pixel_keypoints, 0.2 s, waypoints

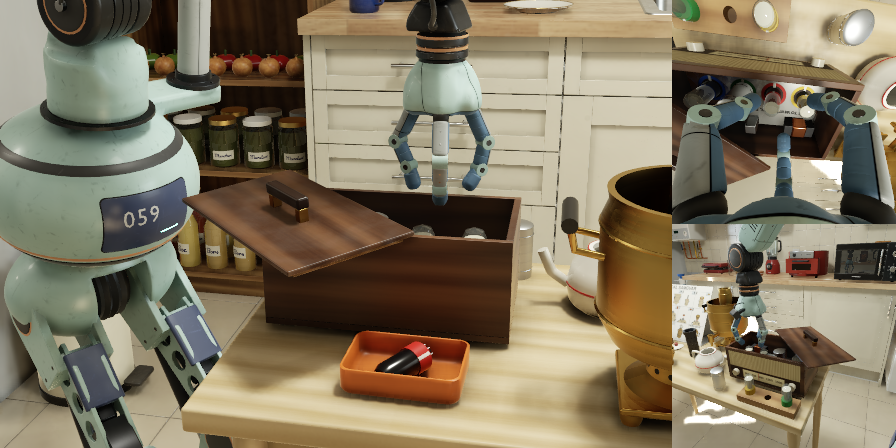R 126 -49 1090, 3 94 34, 79 18 -58, 60, tips 0 -38 147, 33 19 147, -33 19 146. Base. Camera 1209, -3 -94 -35

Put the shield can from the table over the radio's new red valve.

R626278515596419509654430520t500500500i500500500m500500500 B500500500
